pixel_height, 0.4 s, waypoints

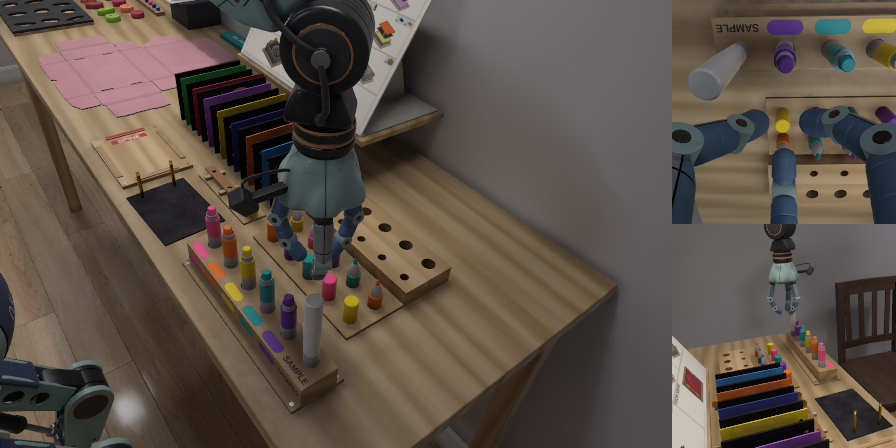R 3 408 425, 0 100 0, -11 0 99, 25, tips 0 -20 146, 18 10 147, -17 10 146. Base. Camera 559, 4 64 76, 100 -6 0

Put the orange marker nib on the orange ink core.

R370247123500500500502t500499500i501500500m499501500 B500500500
